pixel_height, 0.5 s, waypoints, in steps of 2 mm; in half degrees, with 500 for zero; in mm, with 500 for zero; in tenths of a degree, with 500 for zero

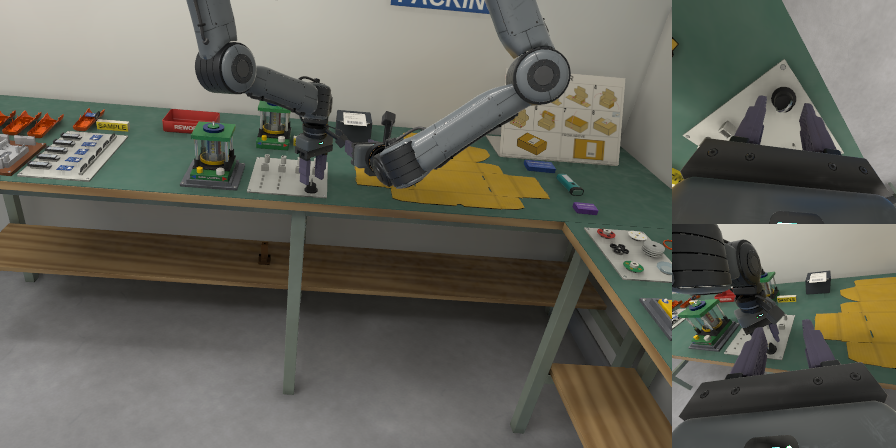R 101 501 1213, -28 21 94, 96 0 28, 48. L -10 653 1339, 0 100 0, -71 0 -71, 46. Base. Camera 1501, 4 51 86, 100 -9 0

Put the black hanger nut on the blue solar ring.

R359145500 L310183413500500500460
